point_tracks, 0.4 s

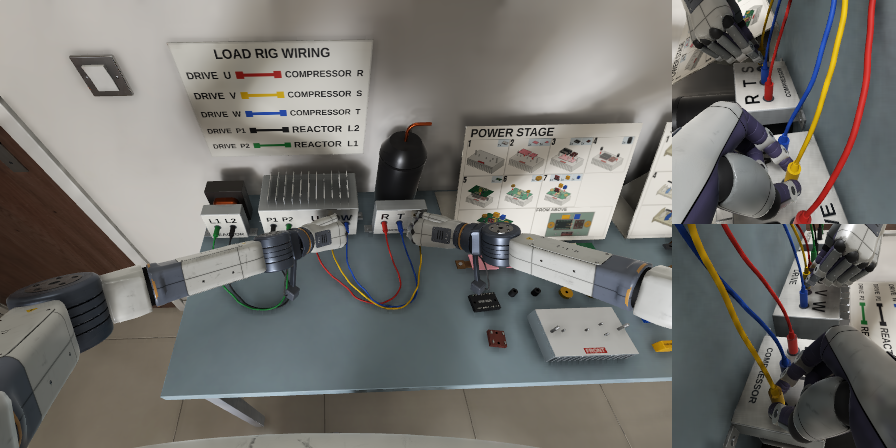R 209 15 816, -7 -18 98, -100 -4 -8, 0, tips 12 36 124, 16 58 125, 7 44 66, -10 42 59, -22 41 54. L -11 20 811, 2 -20 98, -100 9 4, 1, tips 13 -35 124, 16 -57 126, 7 -44 66, -10 -42 59, -22 -41 53. Base. Head 0 52. Camera 707, 0 -62 -79
0: (433.7, 239.8, 0.698)
1: (420.1, 228.9, 0.816)
2: (412.5, 228.7, 0.815)
3: (0.012, 0.036, 0.124)
4: (0.016, 0.058, 0.125)
5: (0.007, 0.044, 0.066)
6: (-0.010, 0.042, 0.059)
7: (-0.022, 0.041, 0.054)
10: (328.7, 242.9, 0.693)
11: (326.5, 231.2, 0.811)
12: (334.5, 230.5, 0.811)
13: (0.013, -0.035, 0.124)
14: (0.016, -0.057, 0.126)
15: (0.007, -0.044, 0.066)
16: (-0.010, -0.042, 0.059)
17: (-0.022, -0.041, 0.053)
base: (0.000, 0.000, 0.000)
head: (-0.001, 0.909)

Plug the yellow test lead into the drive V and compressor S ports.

0: (432.6, 236.6, 0.704)
1: (419.2, 226.3, 0.822)
2: (411.7, 226.1, 0.821)
3: (0.014, 0.053, 0.119)
4: (0.019, 0.043, 0.120)
5: (0.007, 0.045, 0.063)
6: (-0.010, 0.043, 0.057)
7: (-0.022, 0.041, 0.052)
10: (328.6, 239.7, 0.700)
11: (326.4, 228.5, 0.818)
12: (334.3, 227.8, 0.817)
13: (0.015, -0.057, 0.115)
14: (0.019, -0.036, 0.117)
15: (0.007, -0.045, 0.063)
16: (-0.010, -0.043, 0.056)
17: (-0.021, -0.042, 0.052)
head: (-0.002, 0.909)
